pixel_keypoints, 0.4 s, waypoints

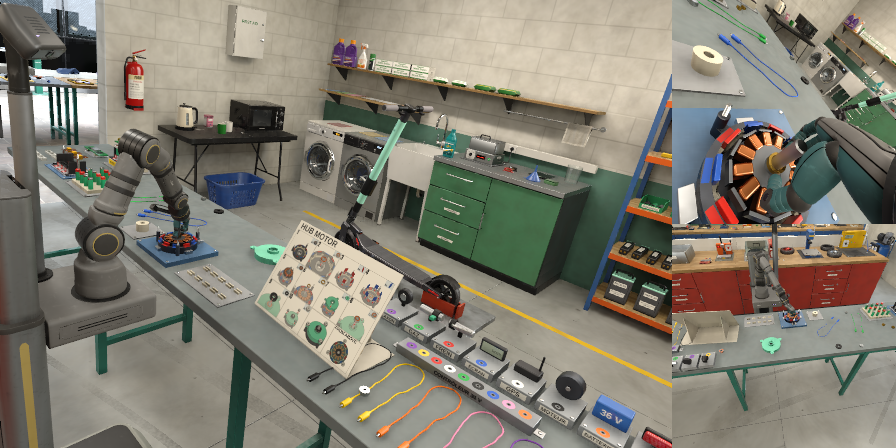R -577 45 1726, -26 90 35, 17 -31 93, 19, tips 14 17 91, 14 60 91, 5 37 56. Base. Camera 773, 15 -93 -34

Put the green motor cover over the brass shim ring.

R348467497340515494347508501t500500500i500502500m500499506 B500500500
